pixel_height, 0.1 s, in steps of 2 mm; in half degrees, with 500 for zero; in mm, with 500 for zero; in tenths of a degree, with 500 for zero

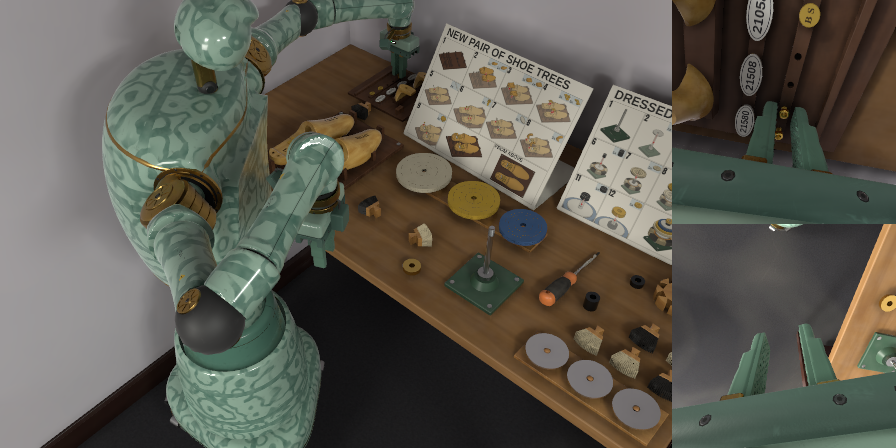R -71 864 797, 0 100 0, 34 0 94, 30. L 120 1100 1718, 0 100 -1, -71 1 70, 15. Base. Camera 1982, -4 71 71, 100 6 0

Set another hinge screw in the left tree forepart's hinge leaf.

R323251559 L398071441500500500485 B500500500
